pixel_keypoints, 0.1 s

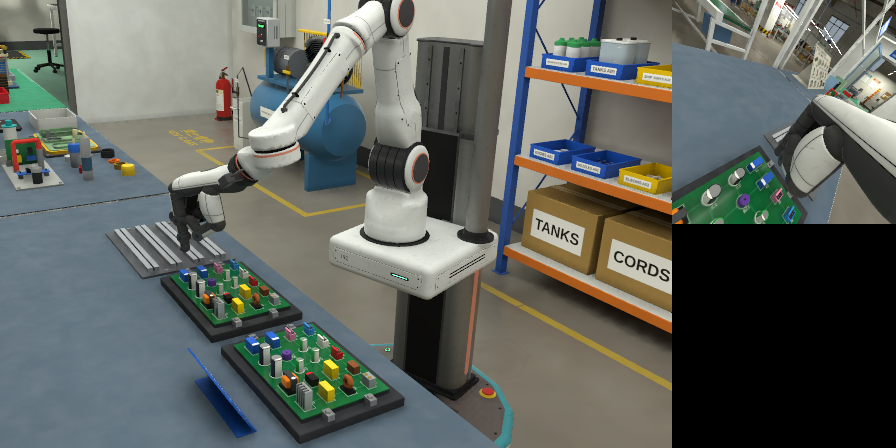R -301 39 1369, -25 89 37, -86 -39 34, 0, tips 30 62 114, 25 65 176, 9 62 105, -14 57 93, -32 55 84. Base. Camera 605, 3 -94 -35

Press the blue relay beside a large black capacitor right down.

R359438520355523516346520513t501501500i500502501m500500500r500500501l501500500 B500500500
